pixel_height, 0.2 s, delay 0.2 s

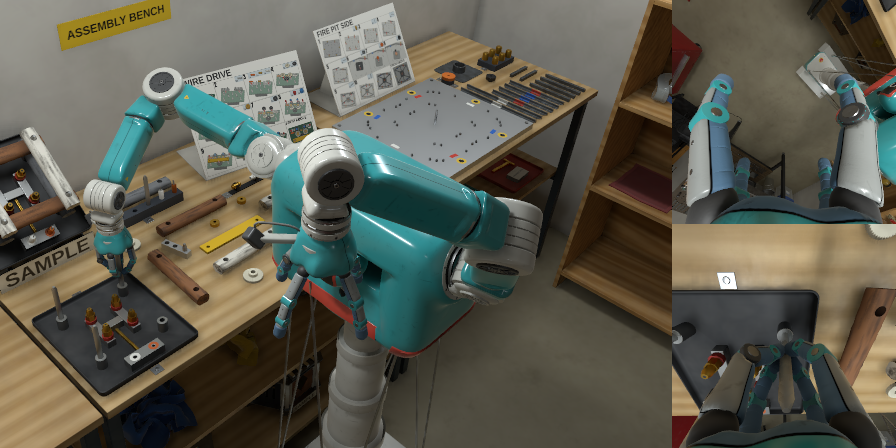R -442 1157 1260, 1 100 1, 100 -1 3, 5, tips 0 -7 122, 9 0 123, 0 11 123, -9 0 123. L 20 664 680, 0 100 0, -73 0 68, 126, tips 0 73 123, 73 0 123, 0 -73 123, -73 0 123. Base. Camera 1240, 4 62 79, 100 -6 0

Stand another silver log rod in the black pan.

R118271077500500500495t500519487i470501477m500470478r529501477 L319301576
